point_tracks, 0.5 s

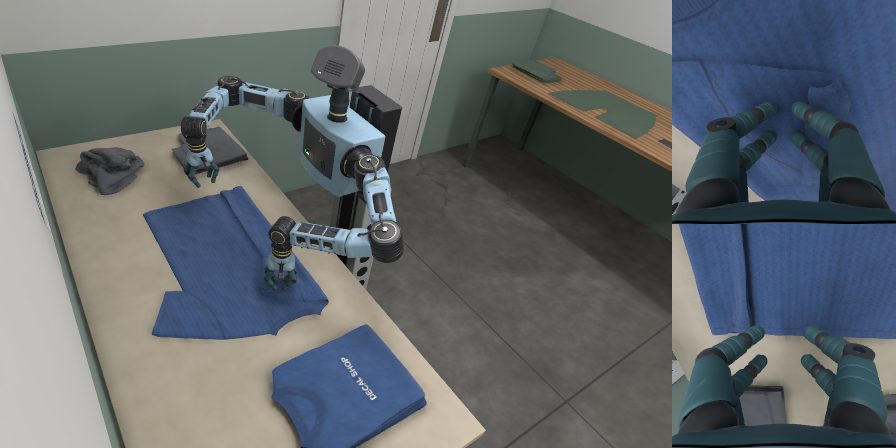R -485 -164 1718, -5 73 68, -83 35 -43, 39, tips 19 -28 131, 19 28 131, -19 28 131, -19 -28 131. L -179 188 1505, -11 76 64, -99 -5 -12, 15, tips 19 16 131, 19 -16 131, -19 -16 131, -19 15 131. Base. Camera 1148, 12 -76 -64
0: (197.6, 150.8, 1.636)
1: (210.3, 175.8, 1.730)
2: (194.8, 180.7, 1.705)
3: (0.019, -0.028, 0.131)
4: (0.019, 0.028, 0.131)
5: (-0.019, 0.028, 0.131)
6: (-0.019, -0.028, 0.131)
10: (280.7, 254.8, 1.429)
11: (273.7, 281.4, 1.503)
12: (284.7, 281.8, 1.507)
13: (0.019, 0.016, 0.131)
14: (0.019, -0.016, 0.131)
15: (-0.019, -0.016, 0.131)
16: (-0.019, 0.015, 0.131)
base: (0.000, 0.000, 0.000)

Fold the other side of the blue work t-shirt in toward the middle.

10: (262.6, 253.0, 1.424)
11: (256.3, 279.8, 1.499)
12: (267.6, 280.2, 1.503)
15: (-0.019, -0.016, 0.132)
16: (-0.019, 0.016, 0.131)
